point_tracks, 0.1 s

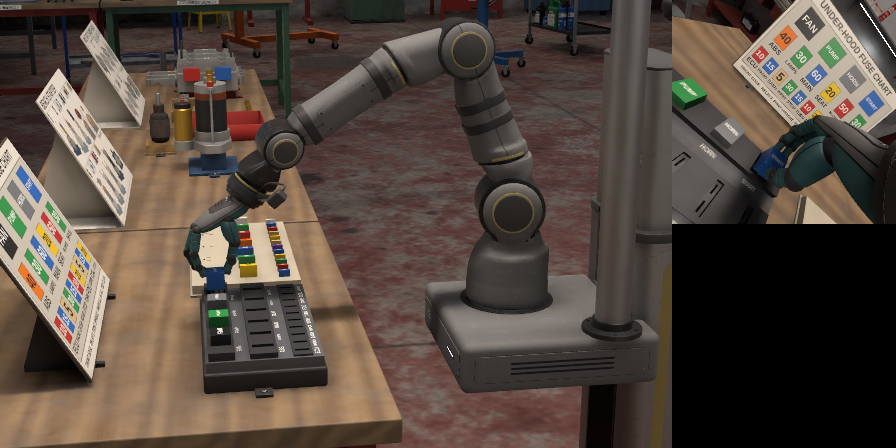R -186 68 1719, 1 96 29, -99 4 -10, 23, tips 13 22 104, 20 57 105, 5 58 105. Base. Camera 628, -1 -96 -29
0: (210.2, 191.6, 1.685)
1: (227.8, 266.5, 1.722)
2: (199.7, 267.8, 1.717)
3: (0.013, 0.022, 0.104)
4: (0.020, 0.057, 0.105)
5: (0.005, 0.058, 0.105)
base: (0.000, 0.000, 0.000)

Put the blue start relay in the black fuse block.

0: (210.4, 194.2, 1.686)
1: (223.2, 269.2, 1.721)
2: (204.5, 270.1, 1.719)
3: (0.014, 0.037, 0.099)
4: (0.019, 0.048, 0.103)
5: (0.005, 0.051, 0.103)
